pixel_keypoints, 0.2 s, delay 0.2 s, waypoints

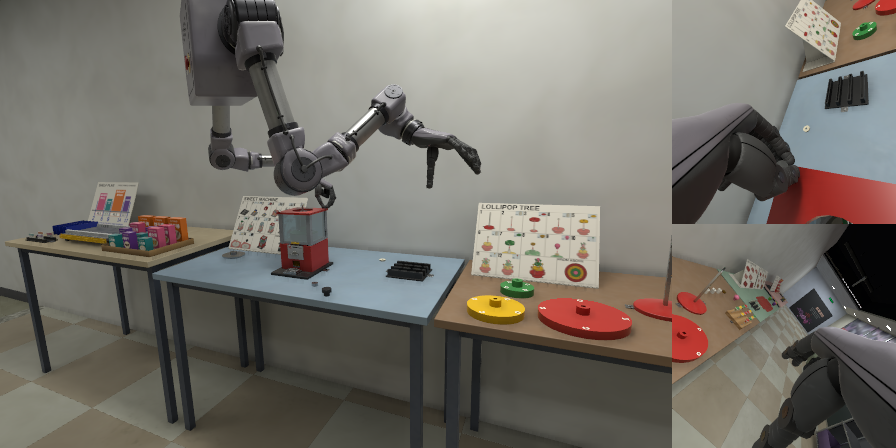R 288 -117 988, 23 96 -15, 88 -27 -38, 96, tips 15 -12 123, 26 105 124, 5 106 125, -16 106 122, -40 102 103. L -47 -80 1719, 5 98 20, -97 9 -22, 6, tips 20 -38 123, 21 -54 123, 5 -63 125, -12 -43 55, -28 -40 51. Base. Camera 524, -4 -98 -20

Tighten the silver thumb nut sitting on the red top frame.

R602361501592439501638417501t500500500 L487429500487471501490471499t498480492i499507497m500514494r500501501l500500500 B500500500
